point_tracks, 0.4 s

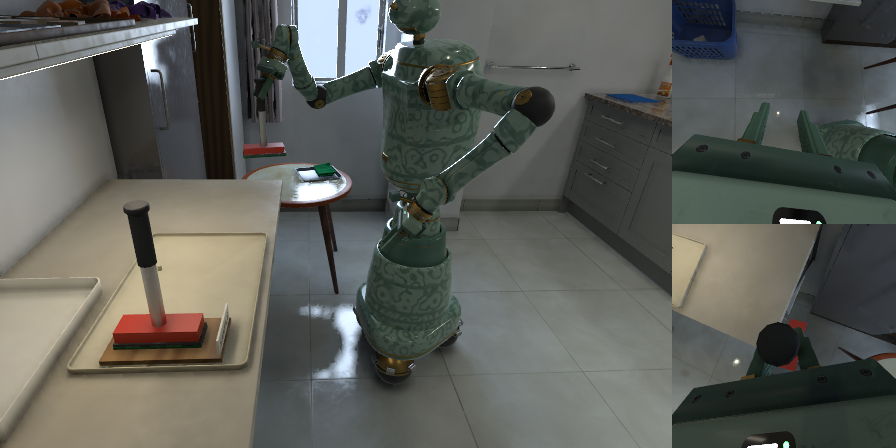R -260 -441 1484, -46 89 8, -61 -38 70, 29. L 142 56 1220, -59 68 44, 15 -44 88, 40. Base. Camera 1427, 3 -89 -45
0: (274.1, 60.7, 1.474)
1: (261.9, 94.4, 1.467)
2: (254.9, 91.9, 1.501)
10: (414.5, 213.5, 1.167)
11: (386.3, 238.0, 1.246)
12: (385.2, 248.4, 1.193)
base: (0.000, 0.000, 0.000)

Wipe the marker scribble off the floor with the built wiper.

0: (274.5, 60.0, 1.475)
1: (260.2, 92.9, 1.478)
2: (257.3, 91.9, 1.492)
10: (414.6, 212.9, 1.168)
11: (386.4, 237.6, 1.247)
12: (385.4, 247.9, 1.194)
base: (0.022, 0.040, 0.046)
